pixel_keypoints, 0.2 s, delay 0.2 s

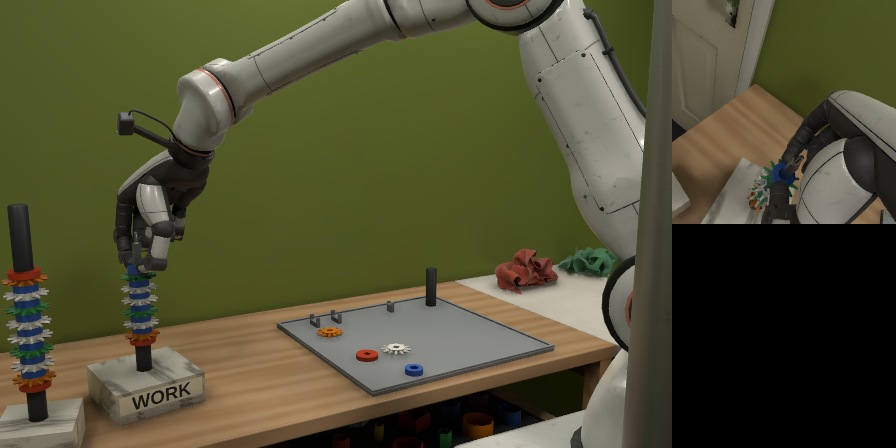R -292 72 985, -12 99 2, -64 -9 77, 12, tips 25 41 155, 25 86 157, 9 62 96, -14 58 85, -31 57 77. Base. Camera 448, -1 -98 -19

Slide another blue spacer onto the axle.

R311453501306575505300571496t500503499i501497499m500500500r500500500l501500500 B500500500
